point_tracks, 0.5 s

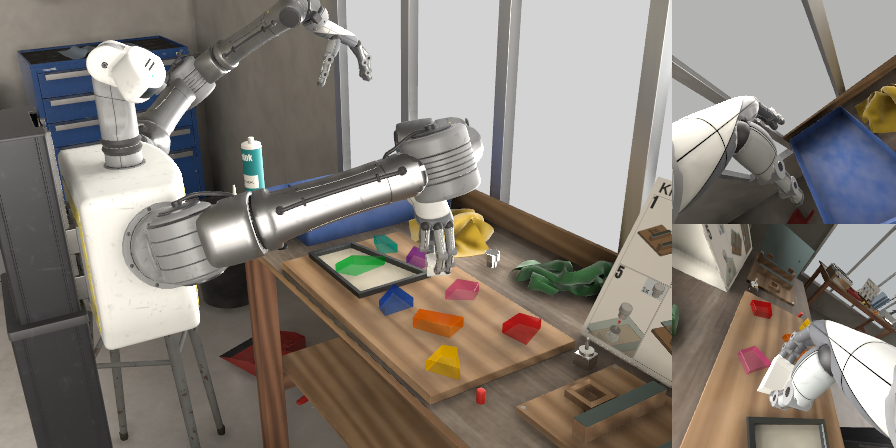R 194 66 1353, 4 92 40, 15 39 -91, 52, tips 13 16 134, 26 85 135, 7 84 135, -11 47 60. L 22 -358 1744, 4 92 39, -90 20 -39, 104, tips 9 10 133, 25 -112 135, 6 -113 135, -11 -113 131. Camera 688, -4 -92 -39
0: (437.6, 199.2, 1.305)
1: (431.3, 249.8, 1.385)
2: (442.0, 266.1, 1.320)
3: (0.013, 0.016, 0.134)
4: (0.026, 0.085, 0.135)
5: (0.007, 0.084, 0.135)
6: (-0.011, 0.047, 0.060)
10: (342.4, 27.3, 1.697)
11: (321.3, 80.5, 1.720)
12: (366.1, 74.3, 1.769)
13: (0.009, 0.010, 0.133)
14: (0.025, -0.112, 0.135)
15: (0.006, -0.113, 0.135)
16: (-0.011, -0.113, 0.131)

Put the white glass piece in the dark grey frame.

0: (408.9, 193.3, 1.350)
1: (417.9, 244.9, 1.417)
2: (399.8, 255.0, 1.380)
3: (0.014, 0.037, 0.131)
4: (0.025, 0.074, 0.135)
5: (0.006, 0.073, 0.133)
10: (342.3, 27.2, 1.697)
11: (321.2, 80.5, 1.720)
12: (366.0, 74.2, 1.768)
